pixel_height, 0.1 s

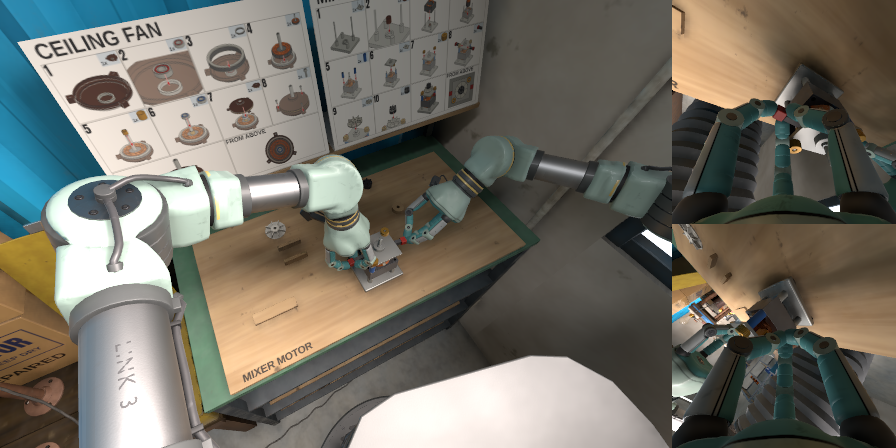R 162 582 378, -63 71 -31, 70 35 -62, 0, tips 0 -4 144, 5 4 146, -4 4 146. L 33 579 315, 16 99 -2, 4 1 100, 11, tips 0 11 145, 15 -9 147, -9 -8 145. Base. Camera 683, -1 82 58, 100 1 0

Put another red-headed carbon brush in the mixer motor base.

R407236102500499501555t500531474i460476452m539476453 L354258106500500499489t501493496i483509490m509507495 B500500500
